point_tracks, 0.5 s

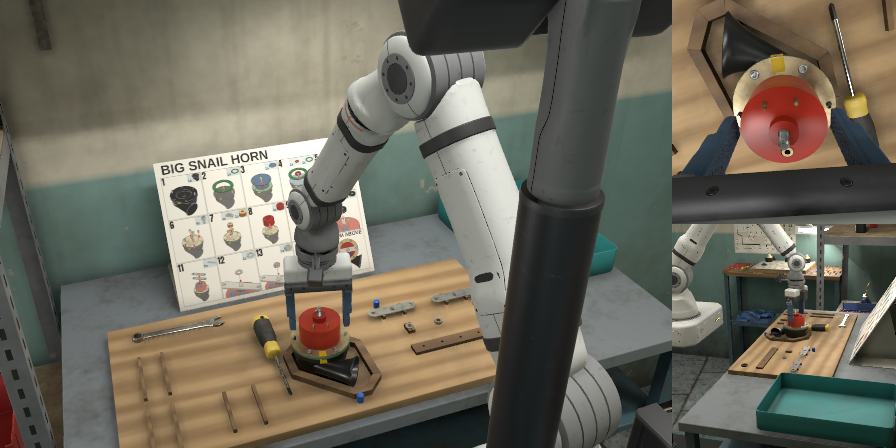R -29 166 1204, 2 87 48, -100 6 -7, 81. Base. Camera 1704, -1 -87 -50
0: (316.2, 259.8, 1.146)
1: (347.6, 316.7, 1.207)
2: (289.2, 320.6, 1.201)
base: (0.000, 0.000, 0.000)

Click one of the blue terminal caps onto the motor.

0: (315.9, 249.7, 1.136)
1: (346.3, 307.6, 1.197)
2: (289.9, 311.3, 1.191)
